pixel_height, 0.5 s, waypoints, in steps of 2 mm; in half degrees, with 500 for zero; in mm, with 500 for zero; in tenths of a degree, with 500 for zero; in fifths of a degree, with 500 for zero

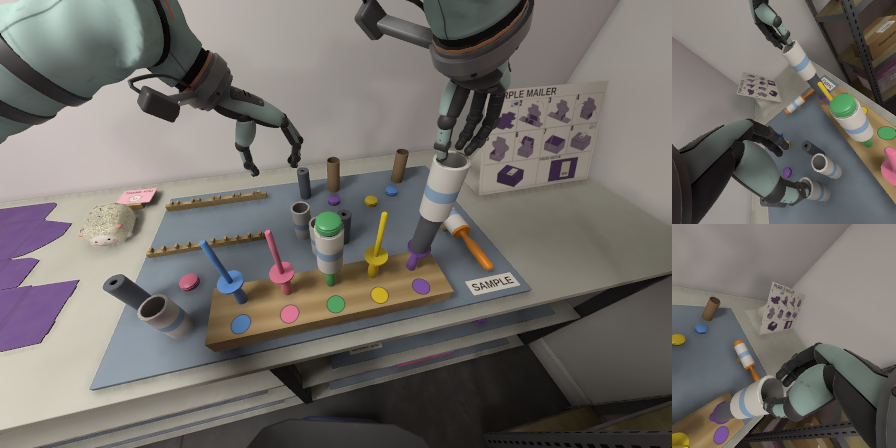R 148 146 266, 2 100 1, 85 -2 53, 27, tips 13 20 105, 18 59 105, 3 59 105. L -99 199 312, -1 100 0, -90 -1 -44, 48, tips 13 -9 104, 18 -70 105, 3 -70 105. Base. Head 3 36. Camera 1305, -1 73 68, 100 1 0

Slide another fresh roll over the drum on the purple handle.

R455153574500500500501t500500500i500500500m500500500 L273164553500500500501t500500500i500500500m500499500 B500500500 E500499
